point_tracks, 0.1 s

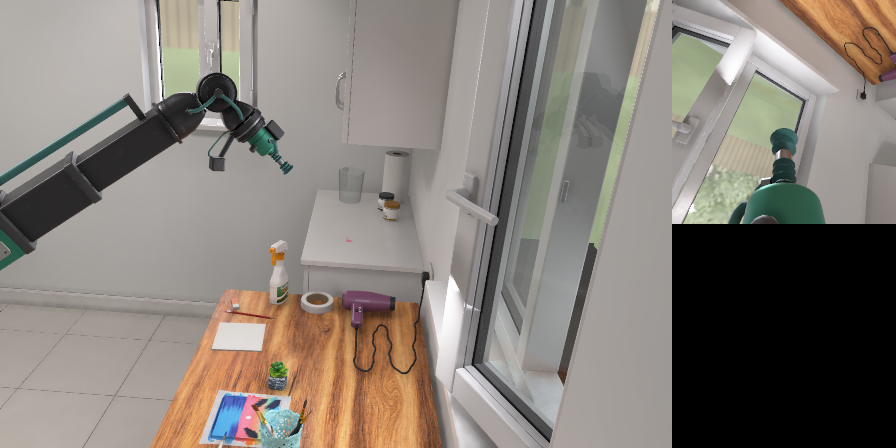R -90 -102 1092, 63 68 39, -60 11 79, 40. Camera 1780, 5 -92 -38
0: (243.8, 121.9, 1.046)
1: (296.3, 166.2, 1.069)
2: (279.1, 172.0, 1.116)

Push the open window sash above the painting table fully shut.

0: (256.0, 116.8, 0.999)
1: (310.3, 163.6, 1.020)
2: (294.7, 166.7, 1.071)
